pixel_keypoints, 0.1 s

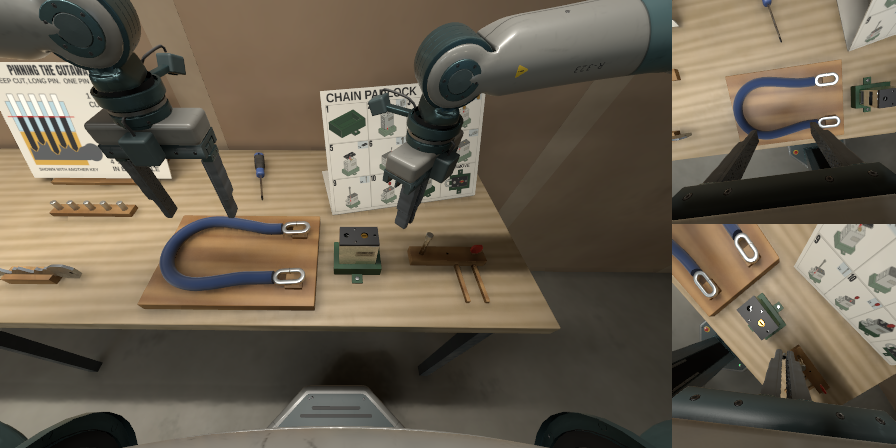R 132 -11 485, 1 64 77, 71 -54 44, 8. L -233 -27 436, 0 64 77, 100 0 0, 96. Base. Head 0 50. Camera 518, 0 -64 -77

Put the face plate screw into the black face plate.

R552419503539498506546489499 L329385499398476499331475500
